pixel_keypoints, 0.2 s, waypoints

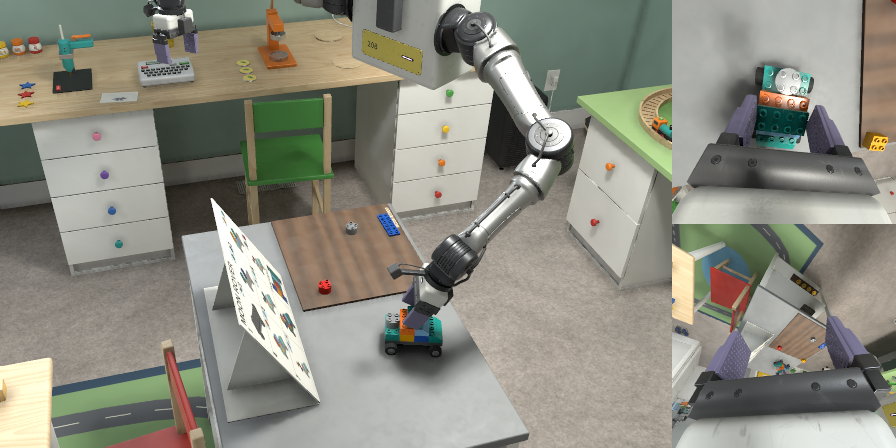R -406 -438 1885, 2 87 50, 52 -43 74, 94. L 168 192 1619, -45 71 54, 5 -59 81, 63. Base. Camera 1206, 1 -81 -59

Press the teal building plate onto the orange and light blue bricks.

R336173500 L603576501574613499575647504 B500500500
